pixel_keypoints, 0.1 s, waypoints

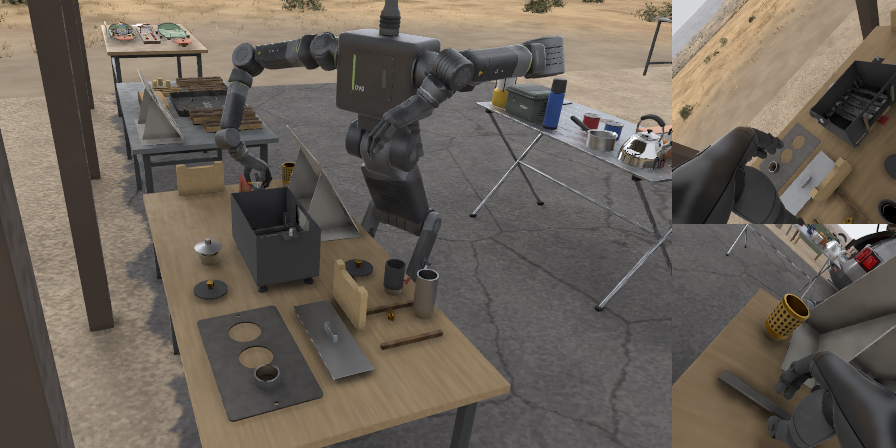R -297 -145 2121, -4 89 45, 96 -9 27, 28, tips 15 25 124, 23 68 126, 7 68 125, -10 40 66, -21 39 60. L 140 -168 1309, -4 89 45, 99 -2 13, 96, tips 15 12 123, 21 -106 124, 4 -106 125, -13 -107 122, -28 -104 102. Base. Camera 883, 4 -89 -45

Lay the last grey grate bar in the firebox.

R420404504414449503429447504t500500500i500500500m500500500r500500500l500500500 L564315500583391500534391499
